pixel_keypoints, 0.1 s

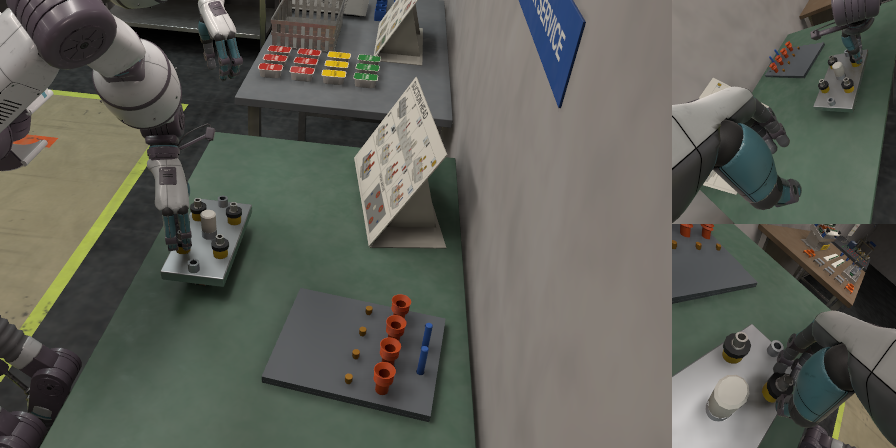R -337 26 1409, -5 81 59, 15 59 -80, 23, tips 15 37 152, 35 82 155, 8 79 153. L -297 -396 1656, -6 80 59, -62 -49 61, 50, tips 21 -23 153, 30 -93 155, 6 -94 154. Base. Camera 981, 6 -80 -59

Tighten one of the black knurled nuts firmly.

R341446500347510496345521504t523531488i495479493m500489495 L380197500377260499390273502t500500500i500500500m500500500 B500500500
